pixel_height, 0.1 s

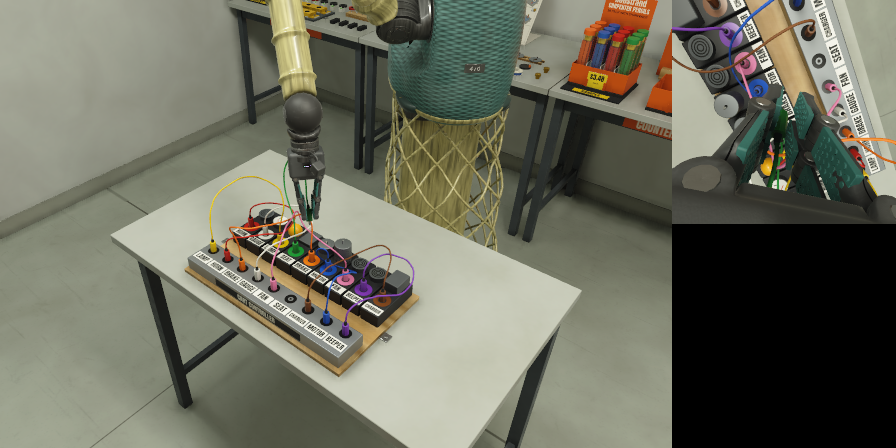R -71 780 1094, 3 98 -19, -99 0 -15, 14. Base. Camera 1034, -1 60 80, 100 1 0

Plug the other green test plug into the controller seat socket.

R298221253516511502486 B500500500
